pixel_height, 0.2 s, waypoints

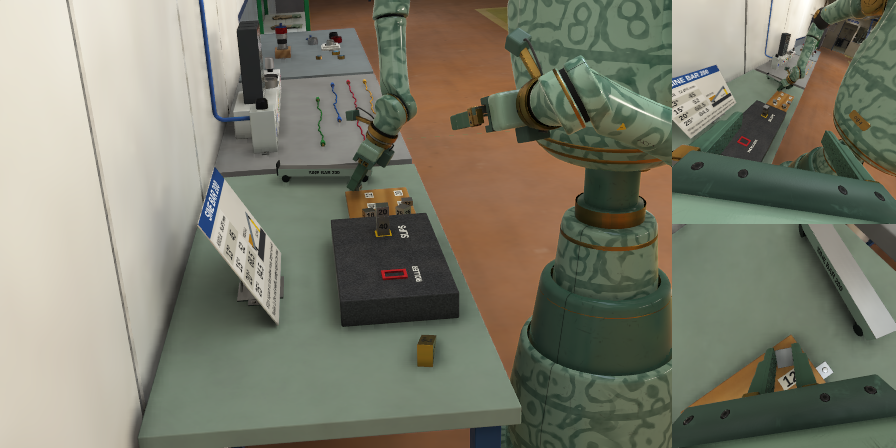R 6 634 1757, -47 86 17, 35 0 94, 22. L 210 314 1120, -27 34 90, 95 -3 30, 110. Base. Camera 674, -2 39 92, 100 6 0

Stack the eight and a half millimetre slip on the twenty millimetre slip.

R350168106500490500492 L495114360 B500500500
